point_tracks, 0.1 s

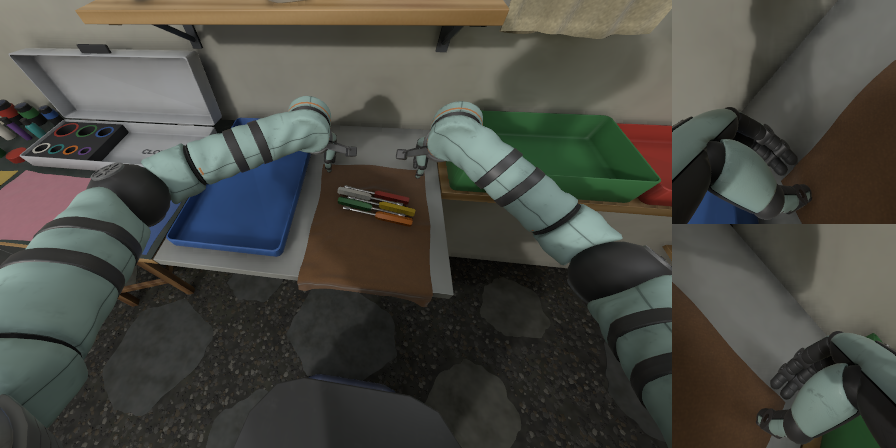R 203 -134 598, 4 55 83, 14 -83 54, 20, tips 13 23 104, 18 56 105, 4 56 105. L -15 -154 621, 4 55 83, -14 83 -54, 20, tips 13 -23 104, 17 -56 105, 3 -56 105. Base. Head 9 41. Camera 455, -4 -55 -83
0: (431.3, 125.4, 0.498)
1: (417.5, 174.4, 0.587)
2: (416.8, 162.8, 0.608)
3: (0.013, 0.023, 0.104)
4: (0.018, 0.056, 0.105)
5: (0.004, 0.056, 0.105)
10: (325.8, 120.5, 0.521)
11: (328.0, 168.3, 0.610)
12: (330.4, 157.4, 0.632)
13: (0.013, -0.023, 0.104)
14: (0.017, -0.056, 0.105)
15: (0.003, -0.056, 0.105)
base: (0.000, 0.000, 0.000)
head: (0.149, 0.719)

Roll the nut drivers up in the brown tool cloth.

0: (431.0, 127.5, 0.503)
1: (417.3, 175.7, 0.592)
2: (416.6, 164.2, 0.614)
10: (325.7, 122.7, 0.528)
11: (327.9, 169.7, 0.617)
12: (330.3, 158.8, 0.639)
head: (0.147, 0.720)
